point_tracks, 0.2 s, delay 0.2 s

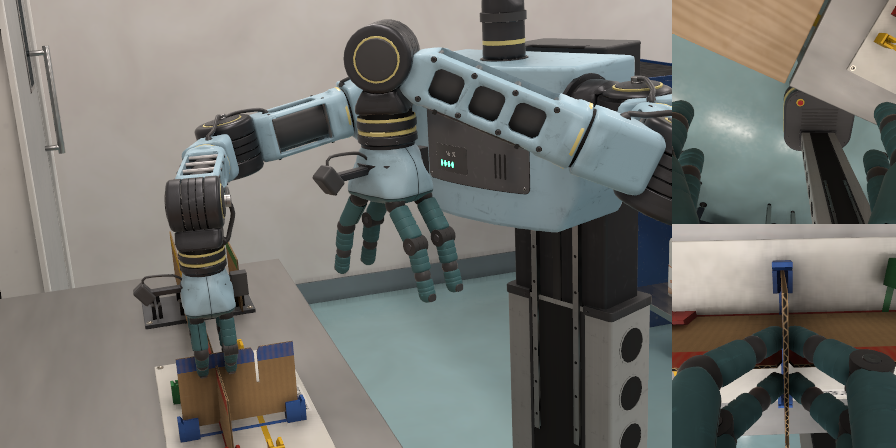R -158 185 1232, 8 95 30, -23 -27 93, 0, tips 19 -5 130, 19 7 130, -19 8 131, -19 -5 131. L 62 48 969, 7 96 27, -62 -17 77, 112, tips 19 66 131, 19 -66 131, -19 -66 131, -19 66 131. Base. Camera 607, -7 -96 -27
0: (204.2, 277.9, 1.196)
1: (216.0, 366.1, 1.223)
2: (214.3, 359.8, 1.241)
3: (0.019, -0.005, 0.130)
4: (0.019, 0.007, 0.130)
5: (-0.019, 0.008, 0.131)
6: (-0.019, -0.005, 0.131)
10: (387.7, 155.9, 0.936)
11: (354.2, 256.6, 1.020)
12: (439.2, 283.0, 0.919)
13: (0.019, 0.066, 0.131)
14: (0.019, -0.066, 0.131)
15: (-0.019, -0.066, 0.131)
16: (-0.019, 0.066, 0.131)
base: (0.000, 0.000, 0.000)

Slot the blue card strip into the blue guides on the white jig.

0: (205.9, 289.0, 1.201)
1: (217.5, 376.7, 1.227)
2: (215.7, 370.4, 1.246)
3: (0.019, 0.013, 0.120)
4: (0.019, -0.022, 0.110)
5: (-0.019, -0.023, 0.110)
6: (-0.019, 0.025, 0.109)
10: (387.6, 155.7, 0.937)
11: (354.1, 256.4, 1.020)
12: (439.1, 282.9, 0.919)
